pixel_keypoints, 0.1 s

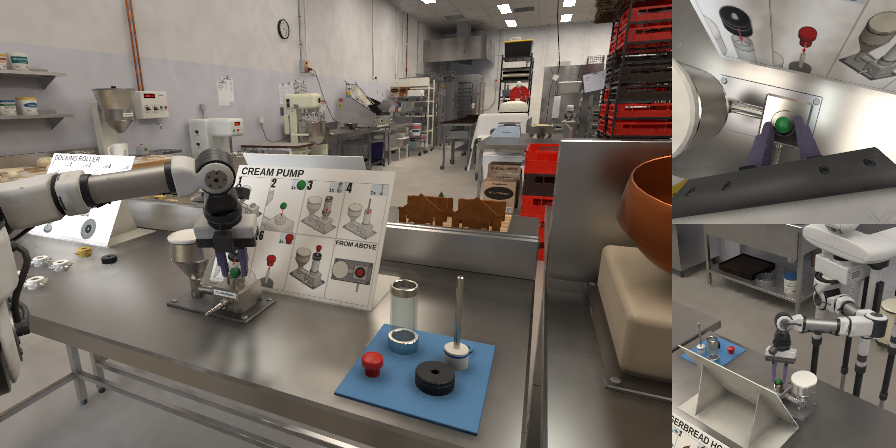R -206 92 865, 2 83 56, 100 -2 -1, 29. Camera 405, -3 -96 -27

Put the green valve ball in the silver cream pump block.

R389493500385566500413566500
